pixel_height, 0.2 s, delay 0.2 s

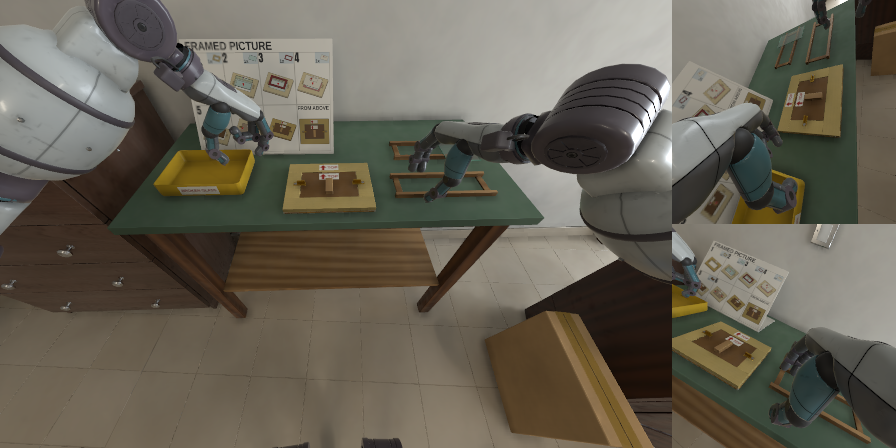R 188 307 378, -25 96 13, -15 -17 97, 63, tips 21 16 153, 30 99 155, 6 100 154. L -214 294 447, -20 98 -5, -73 -18 -66, 39, tips 22 -17 145, 22 -99 146, 8 -54 93. Base. Camera 415, 0 77 64, 100 0 0

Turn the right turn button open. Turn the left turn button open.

R387166101506507490500t500500500m500500500 L261154109493535505501t500500500i500500500m500500500 B500500500
